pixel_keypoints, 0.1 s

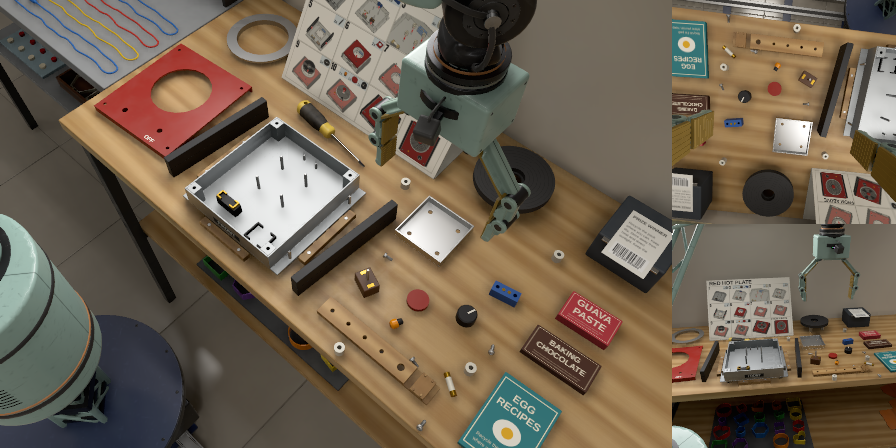R 141 -41 859, 0 55 84, -73 -58 38, 176. Base. Camera 947, 0 -55 -84

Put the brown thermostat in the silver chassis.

R605380509636511517553417500 B500500500
